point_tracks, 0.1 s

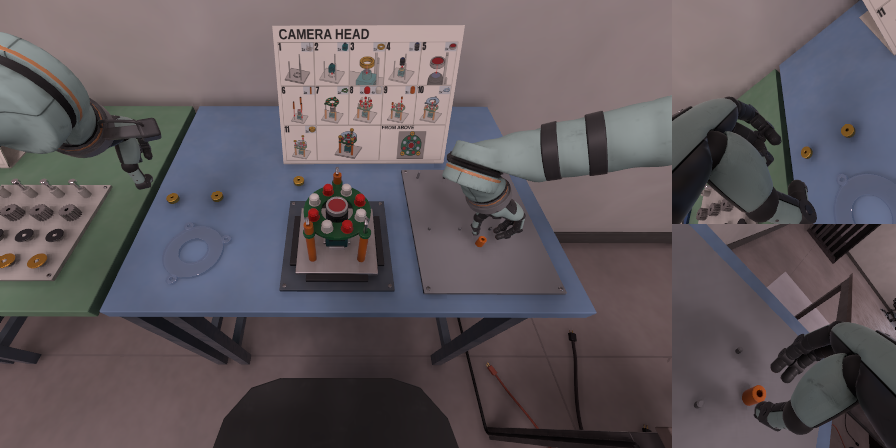R 299 15 554, 0 58 81, 100 6 -4, 29, tips 13 19 104, 20 61 105, 5 61 105. L -284 -82 431, 0 58 82, 35 77 -54, 25, tips 13 -13 91, 13 -66 91, 5 -36 63. Base. Head 0 48. Camera 509, 0 -58 -82
0: (519.4, 189.1, 0.456)
1: (474.0, 229.8, 0.555)
2: (499.5, 231.4, 0.553)
3: (0.013, 0.019, 0.104)
4: (0.020, 0.061, 0.105)
5: (0.005, 0.061, 0.105)
10: (94.7, 95.8, 0.333)
11: (149.6, 179.7, 0.419)
12: (149.9, 160.2, 0.444)
13: (0.013, -0.013, 0.091)
14: (0.013, -0.066, 0.091)
15: (0.005, -0.036, 0.063)
base: (0.000, 0.000, 0.000)
head: (-0.001, 0.839)

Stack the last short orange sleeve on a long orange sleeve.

0: (520.0, 189.7, 0.457)
1: (474.6, 230.1, 0.556)
2: (500.2, 231.8, 0.554)
3: (0.013, 0.018, 0.104)
4: (0.020, 0.060, 0.105)
10: (94.5, 95.9, 0.333)
11: (149.4, 179.9, 0.419)
12: (149.7, 160.3, 0.443)
head: (-0.002, 0.837)
